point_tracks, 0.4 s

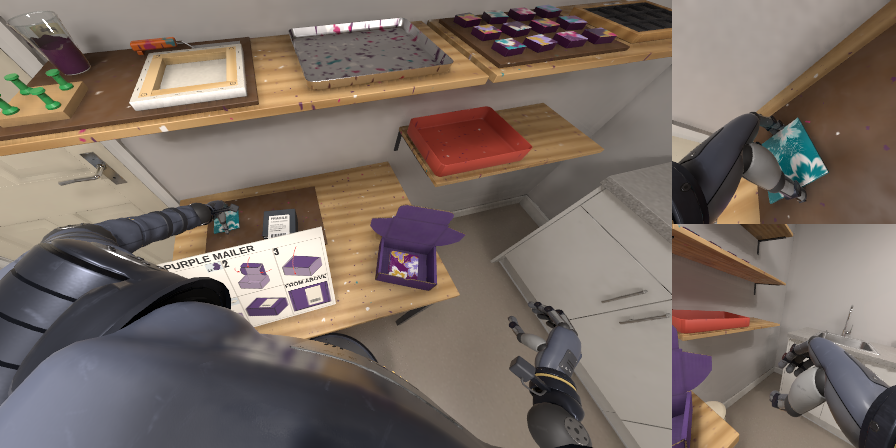R 435 209 524, 9 -22 97, 76 -61 -21, 37, tips 15 21 124, 21 73 126, 4 73 125, -12 74 122, -27 75 110. L -444 -16 922, -2 52 85, 27 82 -50, 95, tips 15 8 124, 24 -102 125, 6 -102 124, -10 -41 60, -21 -40 54. Base. Head 22 58. Camera 795, 0 -53 -85
0: (572.2, 354.5, 0.407)
1: (512.3, 320.3, 0.530)
2: (535.6, 307.0, 0.518)
3: (0.015, 0.021, 0.124)
4: (0.021, 0.073, 0.126)
5: (0.004, 0.073, 0.125)
6: (-0.012, 0.074, 0.122)
7: (-0.027, 0.075, 0.110)
10: (212.7, 201.0, 0.820)
11: (226.0, 230.9, 0.894)
12: (225.3, 207.8, 0.951)
13: (0.015, 0.008, 0.124)
14: (0.024, -0.102, 0.125)
15: (0.006, -0.102, 0.124)
16: (-0.010, -0.041, 0.060)
17: (-0.021, -0.040, 0.054)
base: (0.000, 0.000, 0.000)
head: (0.384, 1.014)

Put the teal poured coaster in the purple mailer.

0: (571.9, 354.2, 0.407)
1: (512.2, 320.0, 0.530)
2: (535.3, 306.8, 0.518)
3: (0.015, 0.020, 0.124)
10: (212.4, 201.1, 0.819)
11: (225.7, 229.5, 0.895)
12: (225.2, 209.6, 0.946)
13: (0.015, -0.007, 0.127)
14: (0.024, -0.095, 0.127)
15: (0.006, -0.092, 0.125)
16: (-0.010, -0.042, 0.056)
17: (-0.022, -0.042, 0.051)
